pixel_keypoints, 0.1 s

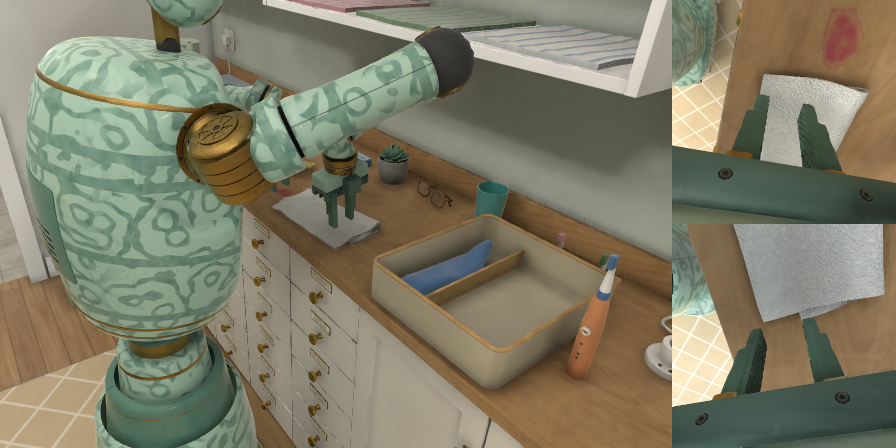R 12 -14 1098, 3 81 59, 77 -40 51, 35. L -136 -98 1247, 10 82 57, 74 -44 51, 28. Base. Camera 600, 3 -87 -49

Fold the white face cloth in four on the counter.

R496425517490506513509491512 L433384500450444502435456503
